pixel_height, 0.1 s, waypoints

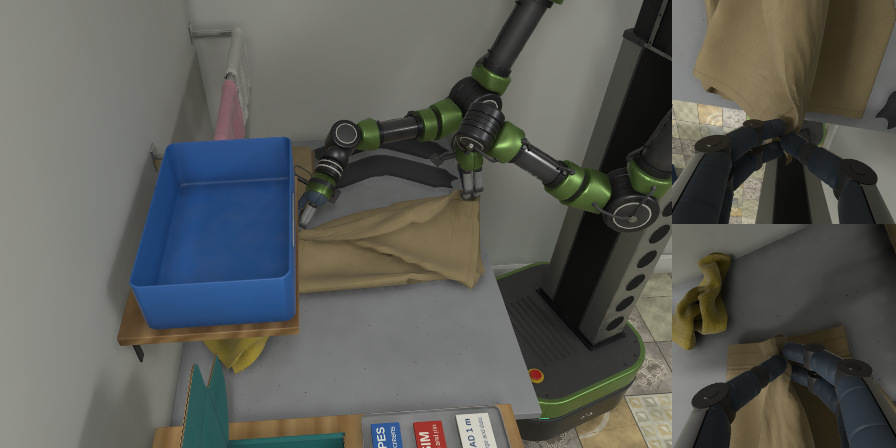R -124 915 960, -53 80 -29, -4 32 95, 0, tips 0 -6 143, 12 7 145, -12 10 145. L 276 849 1005, 11 99 1, -13 0 99, 0, tips 0 6 141, 12 -7 144, -12 -7 144. Base. Camera 1001, -2 68 73, 100 3 0

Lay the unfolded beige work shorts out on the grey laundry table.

R295229075495499499500t500505498i500496498m500494498 L462188128500499504500t500486492i500512494m500513494 B500499500
